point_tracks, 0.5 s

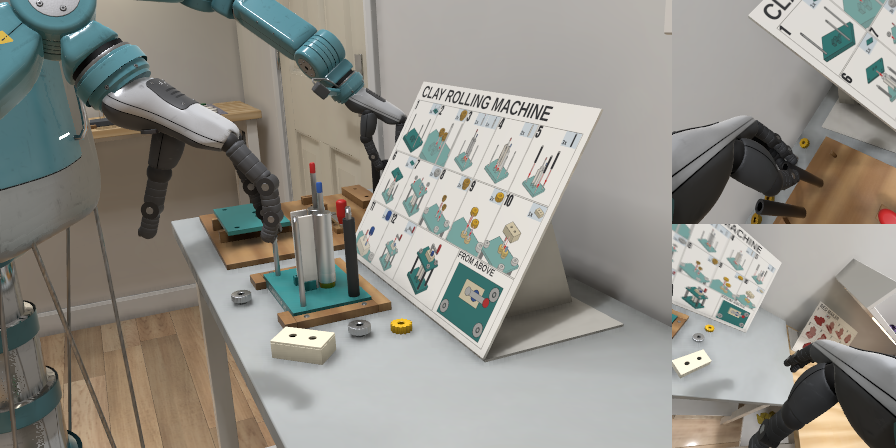R -116 1 648, 7 95 29, 98 -2 -19, 96, tips 15 -12 123, 21 106 124, 4 106 125. L 90 -110 1283, 7 95 29, -100 7 3, 7, tips 16 -34 124, 24 -55 126, 6 -57 125. Base. Camera 393, -8 -95 -29
0: (189.7, 90.7, 0.613)
1: (147.9, 225.1, 0.660)
2: (269.0, 223.0, 0.637)
3: (0.015, -0.012, 0.123)
4: (0.021, 0.106, 0.124)
5: (0.004, 0.106, 0.125)
10: (381.8, 94.5, 1.248)
11: (378.0, 162.3, 1.283)
12: (392.8, 161.3, 1.282)
13: (0.016, -0.034, 0.124)
14: (0.024, -0.055, 0.126)
15: (0.006, -0.057, 0.125)
base: (0.000, 0.000, 0.000)

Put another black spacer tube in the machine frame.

0: (189.6, 90.7, 0.613)
1: (147.9, 225.1, 0.660)
2: (268.9, 222.9, 0.637)
10: (373.1, 52.8, 1.212)
11: (371.4, 123.6, 1.247)
12: (382.8, 122.8, 1.247)
13: (0.016, -0.045, 0.120)
14: (0.022, -0.048, 0.123)
15: (0.006, -0.050, 0.122)
